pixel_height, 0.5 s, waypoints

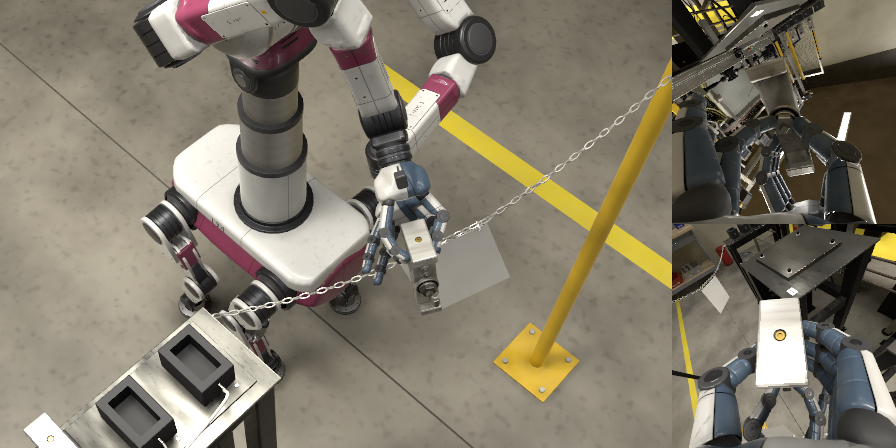R 184 1313 841, 27 52 -81, -96 16 -22, 34, tips 0 -28 145, 23 25 146, 0 24 145, -23 24 146. L 189 1383 877, 19 -11 -98, 84 -50 22, 17, tips 0 19 145, 23 -89 139, 0 -16 146, -23 -89 140. Camera 1552, 3 83 56, 100 -4 0

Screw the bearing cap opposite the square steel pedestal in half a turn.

R418246240499498500486t500531488i500480493m500486496r500480493 L414252168525483379486t500467481i500509504m500543471r500508505
